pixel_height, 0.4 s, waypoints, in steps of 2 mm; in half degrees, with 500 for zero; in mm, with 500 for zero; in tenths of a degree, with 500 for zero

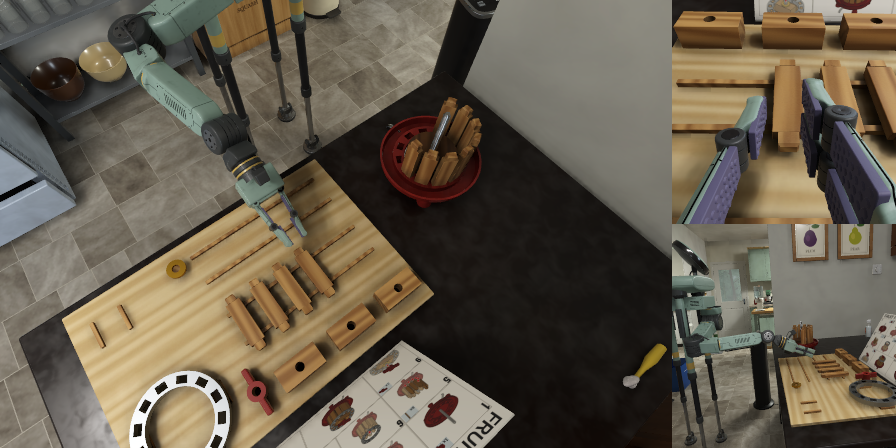R -88 701 291, 55 42 -72, -79 -1 -61, 25. Base. Camera 1551, 0 91 41, 100 0 0

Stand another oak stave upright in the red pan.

R291238416500500499499 B500500500
